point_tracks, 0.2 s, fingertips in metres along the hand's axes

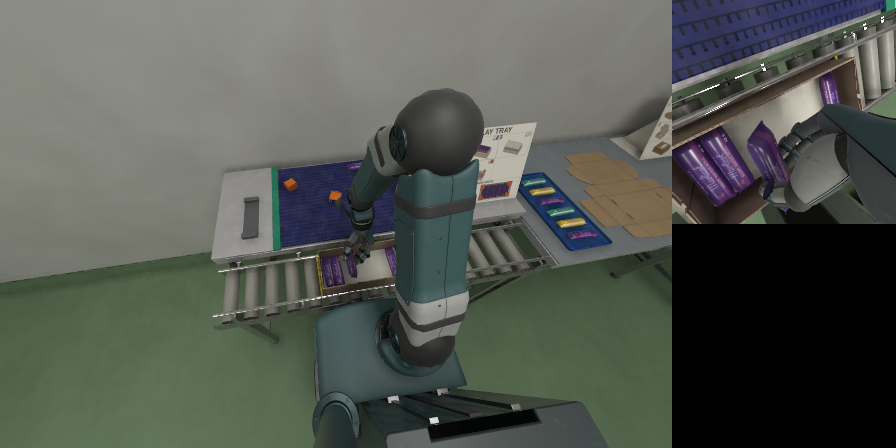R 54 116 754, -46 85 26, 75 21 63, 28, tips 15 23 124, 22 66 126, 4 66 125. Base. Head -7 56. Camera 1610, 0 -56 -83
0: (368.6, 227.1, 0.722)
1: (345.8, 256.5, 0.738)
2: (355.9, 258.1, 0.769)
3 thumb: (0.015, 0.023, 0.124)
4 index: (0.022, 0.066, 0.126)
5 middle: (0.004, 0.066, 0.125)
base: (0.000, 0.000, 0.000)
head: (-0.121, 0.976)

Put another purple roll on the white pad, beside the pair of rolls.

0: (367.9, 230.8, 0.746)
1: (347.7, 260.0, 0.764)
2: (354.5, 261.0, 0.785)
3 thumb: (0.016, 0.039, 0.120)
4 index: (0.021, 0.054, 0.123)
5 middle: (0.004, 0.060, 0.123)
